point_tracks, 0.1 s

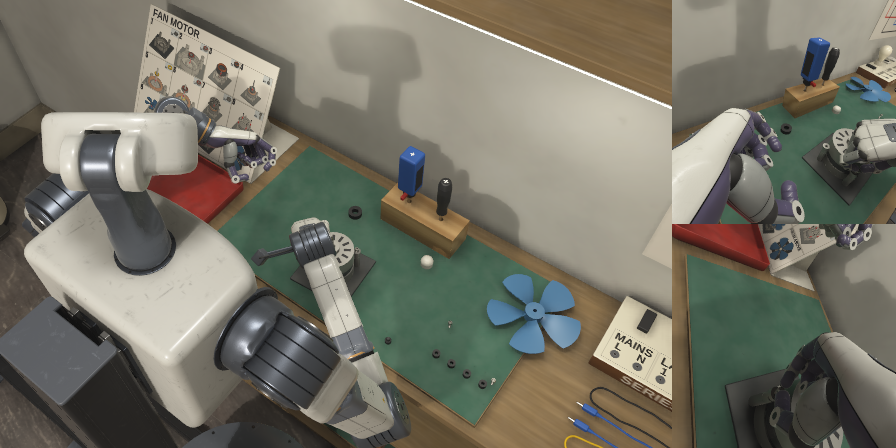R -58 70 1461, 11 57 82, -21 -79 57, 0, tips 18 36 106, 19 55 108, 7 44 64, -10 42 58, -22 41 52. L -166 -100 1462, 40 89 20, -84 45 -31, 22, tips 16 -21 106, 17 -72 108, 7 -43 74, -10 -40 66, -21 -39 60. Base. Camera 2085, -2 -60 -80
0: (299.5, 224.0, 1.362)
1: (308.6, 259.5, 1.455)
2: (306.9, 251.8, 1.466)
3: (0.018, 0.036, 0.106)
4: (0.019, 0.055, 0.108)
5: (0.007, 0.044, 0.064)
6: (-0.010, 0.042, 0.058)
7: (-0.022, 0.041, 0.052)
10: (233.2, 124.7, 1.438)
11: (248.9, 180.5, 1.455)
12: (266.0, 172.2, 1.468)
13: (0.016, -0.021, 0.106)
14: (0.017, -0.072, 0.108)
15: (0.007, -0.043, 0.074)
16: (-0.010, -0.040, 0.066)
17: (-0.021, -0.039, 0.060)
base: (0.000, 0.000, 0.000)

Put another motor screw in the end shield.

0: (299.6, 225.2, 1.362)
1: (308.7, 260.7, 1.454)
2: (307.0, 253.0, 1.466)
3: (0.018, 0.039, 0.104)
4: (0.019, 0.051, 0.106)
5: (0.006, 0.044, 0.064)
6: (-0.010, 0.041, 0.058)
7: (-0.021, 0.041, 0.052)
10: (233.3, 124.7, 1.438)
11: (249.0, 180.5, 1.455)
12: (266.0, 172.1, 1.468)
14: (0.016, -0.073, 0.108)
15: (0.007, -0.044, 0.073)
17: (-0.022, -0.039, 0.060)
